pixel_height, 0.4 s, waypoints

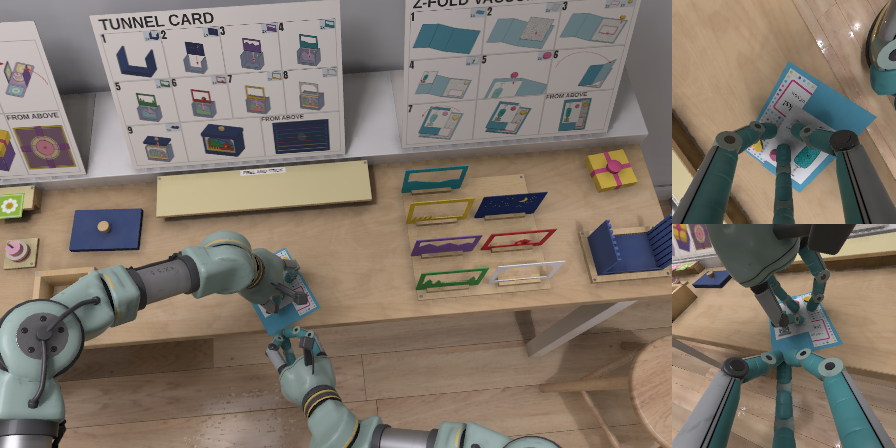R -89 1041 221, -41 53 74, 80 59 3, 3, tips 0 -10 147, 8 5 146, -8 5 147. L -104 1061 328, 26 95 16, 3 15 -99, 20, tips 0 18 146, 15 -9 147, -16 -10 147. Base. Camera 1081, 0 92 39, 100 0 0

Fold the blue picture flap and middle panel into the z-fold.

R285337039500500500499t500500500i500500500m500500500 L278287002499501501510t500506503i500500500m489501503 B500500500
